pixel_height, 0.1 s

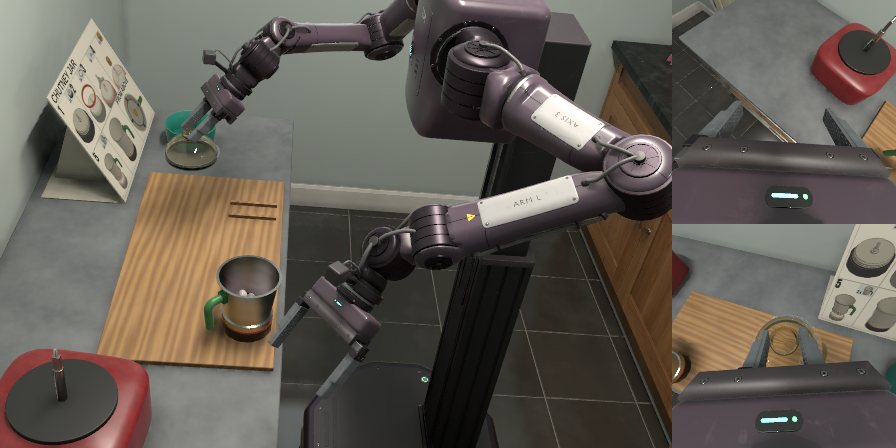R -215 903 1490, -64 71 -28, -40 0 91, 39. L 38 884 831, -55 71 -44, -62 0 79, 110. Base. Camera 1148, 6 60 80, 99 -10 0

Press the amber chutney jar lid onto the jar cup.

R201143245499486500490 L300363264 B500500500
